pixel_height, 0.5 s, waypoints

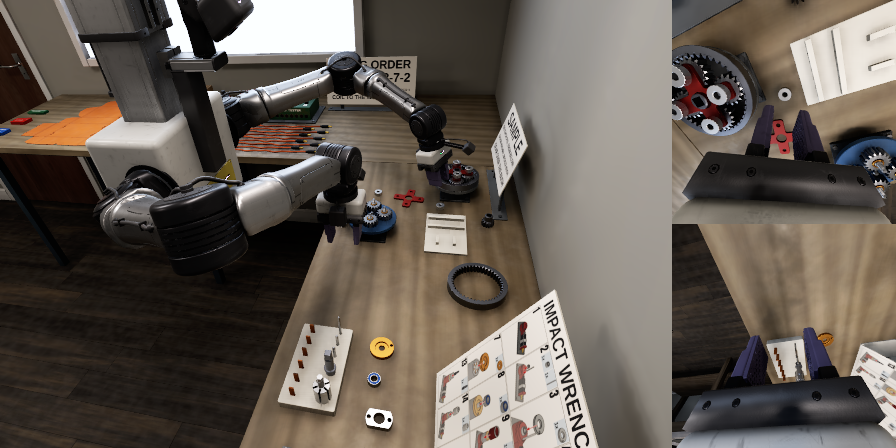R -26 548 675, 0 100 -1, 98 -1 -22, 47. L 245 619 989, 23 97 -7, -67 11 -73, 27. Base. Camera 727, -5 61 79, 100 8 0

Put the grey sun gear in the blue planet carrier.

R342237179500500501500 L487204068482450492500 B500500500
